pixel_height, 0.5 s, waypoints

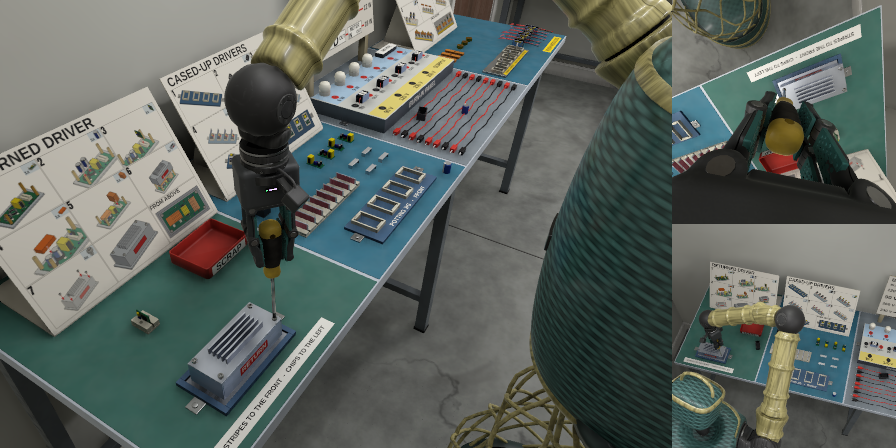R -84 512 589, 0 100 -1, -93 0 -36, 31. Base. Camera 726, 2 62 78, 100 -3 0

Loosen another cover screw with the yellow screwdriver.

R268244211500376500495 B500500500
